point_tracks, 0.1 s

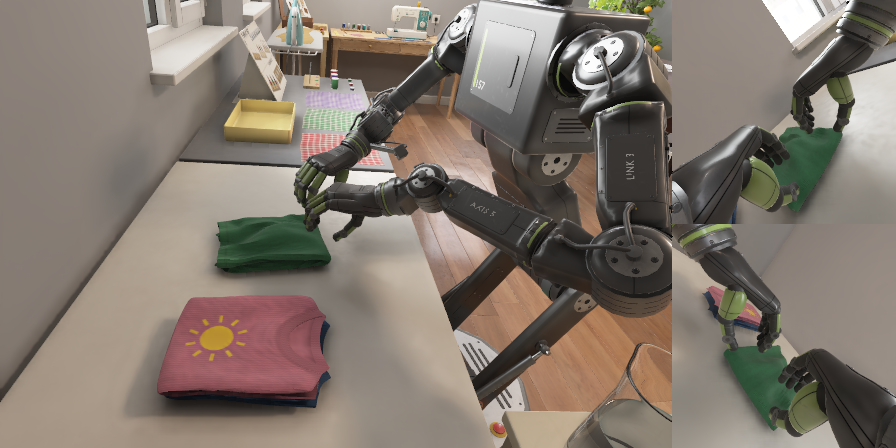R -40 -40 895, -37 90 22, -62 -7 -78, 35, tips 15 22 124, 21 72 125, 4 71 125, -12 72 122, -28 74 109. L -17 7 808, -46 67 58, 83 56 1, 34, tips 15 -22 125, 21 -71 125, 4 -71 125, -12 -72 122, -28 -74 109. Base. Camera 495, 7 -85 -52
0: (337.3, 151.3, 0.868)
1: (324.4, 205.4, 0.916)
2: (307.6, 202.7, 0.874)
3: (0.015, 0.022, 0.124)
4: (0.021, 0.072, 0.125)
5: (0.004, 0.071, 0.125)
6: (-0.012, 0.072, 0.122)
7: (-0.028, 0.074, 0.109)
10: (356.8, 181.2, 0.739)
11: (337.7, 234.6, 0.808)
12: (314.5, 218.8, 0.808)
13: (0.015, -0.022, 0.125)
14: (0.021, -0.071, 0.125)
15: (0.004, -0.071, 0.125)
16: (-0.012, -0.072, 0.122)
17: (-0.028, -0.074, 0.109)
base: (0.000, 0.000, 0.000)

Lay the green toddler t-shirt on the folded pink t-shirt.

0: (338.3, 151.8, 0.870)
1: (325.2, 205.8, 0.917)
2: (308.8, 203.2, 0.874)
3: (0.015, 0.023, 0.124)
7: (-0.028, 0.073, 0.109)
10: (362.6, 183.5, 0.741)
11: (342.2, 236.7, 0.809)
12: (318.8, 221.2, 0.807)
14: (0.021, -0.072, 0.125)
